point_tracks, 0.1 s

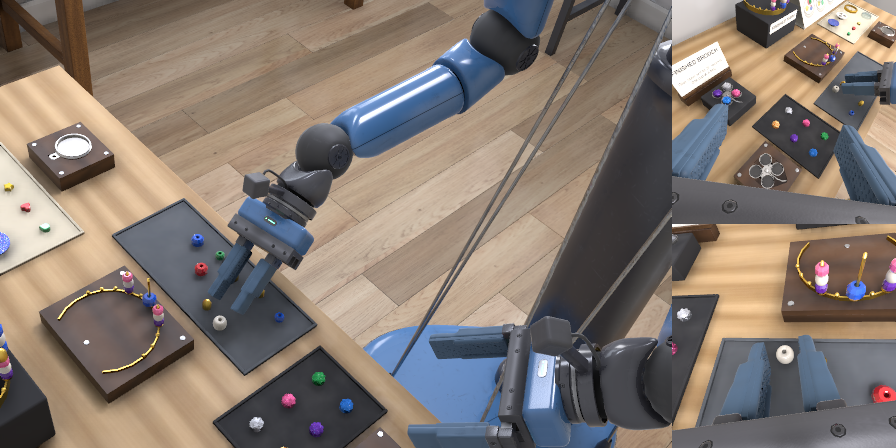R -135 93 1030, -54 84 -11, -81 -48 32, 27. L 94 156 757, -88 12 46, 27 -68 69, 94. Base. Camera 861, 12 -69 -72
0: (280.4, 217.0, 1.043)
1: (243.5, 304.9, 1.022)
2: (215.1, 286.1, 1.037)
10: (563.6, 384.7, 0.702)
11: (445.1, 341.5, 0.796)
12: (423.1, 441.0, 0.718)
base: (0.000, 0.000, 0.000)

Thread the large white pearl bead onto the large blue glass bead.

0: (278.5, 221.3, 1.043)
1: (241.8, 309.3, 1.022)
2: (213.1, 290.3, 1.038)
10: (563.5, 384.8, 0.702)
11: (445.0, 341.6, 0.796)
12: (423.0, 441.2, 0.718)
